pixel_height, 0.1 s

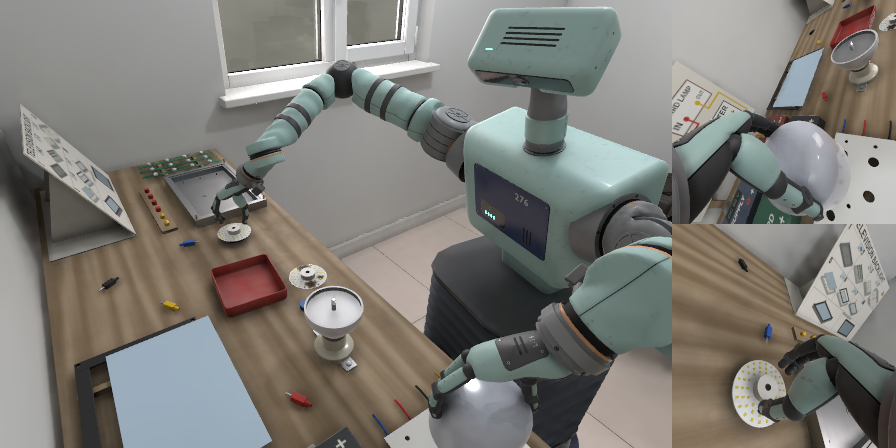R -258 537 851, 0 100 0, -99 0 11, 46, tips 13 10 104, 18 68 105, 4 68 105. L 158 398 260, 0 100 0, 100 0 -2, 81, tips 13 13 102, 19 -89 104, 4 -89 106. Base. Camera 591, 0 54 84, 100 0 0

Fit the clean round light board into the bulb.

R232220049500501500501t500499500i500500500m500500500 L482402193500500500494t499481503i499528503m501514501 B500500500
